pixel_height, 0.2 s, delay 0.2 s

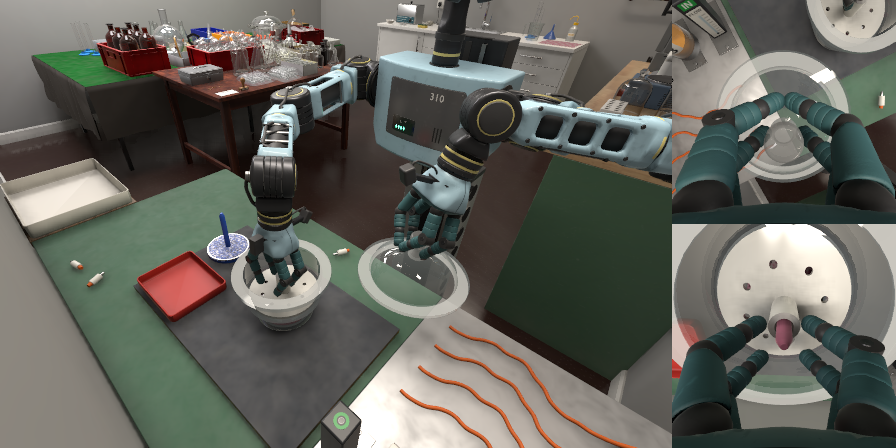R -104 485 459, -5 100 -7, 79 0 -62, 30, tips 19 -23 131, 19 23 131, -19 23 131, -19 -24 131. L 133 353 419, -35 93 -14, -36 0 93, 0, tips 19 7 130, 19 -7 129, -19 -20 131, -19 20 131. Base. Camera 602, 2 60 80, 100 -3 0

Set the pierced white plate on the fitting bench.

R275282108500500500480t500503499i500496499m500496499r500504499 L410242252500500500501t500495498i500508496m500513496r500487496 B500500500
